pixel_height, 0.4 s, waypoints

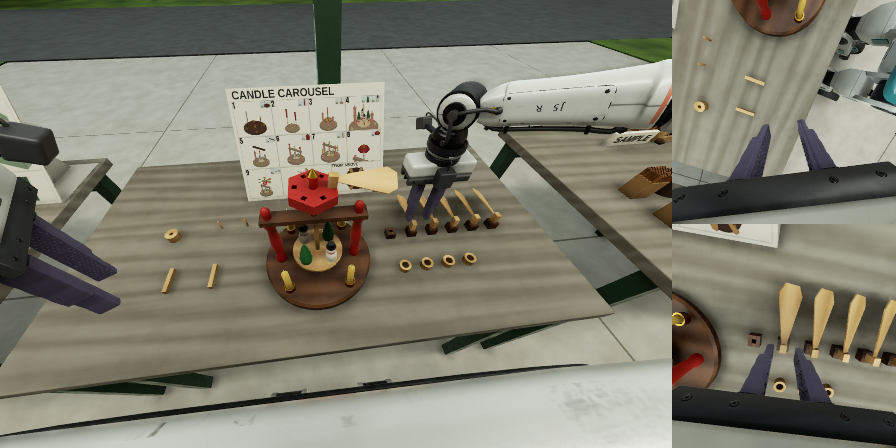R 205 424 368, 0 100 -2, 99 0 12, 34. L -321 294 124, 0 100 0, 58 0 -81, 45. Base. Head -6 52. Camera 501, 0 78 62, 100 0 0

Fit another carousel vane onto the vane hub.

R413222044499500500466 L101285207500500500500 B500500500
